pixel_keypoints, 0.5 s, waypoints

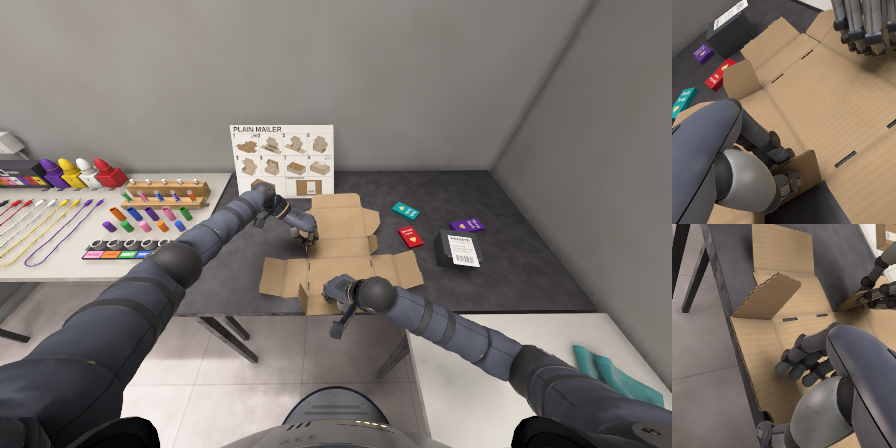R 5 234 642, 4 68 73, -72 -49 50, 48, tips 15 14 125, 22 75 125, 4 79 125, -12 79 122, -27 82 109. L -96 71 762, 9 76 64, -99 -1 16, 0, tips 16 -38 124, 22 -51 126, 5 -49 124, -13 -46 121, -27 -49 110. Base. Head 0 48. Camera 672, 0 -67 -74

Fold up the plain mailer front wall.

R500559423513608430492582438t500501500i499504500m500500500r500500500l500500500 L464490502468530501474531501t503467484i496522489m500507496r501502499l500500500 B500500500
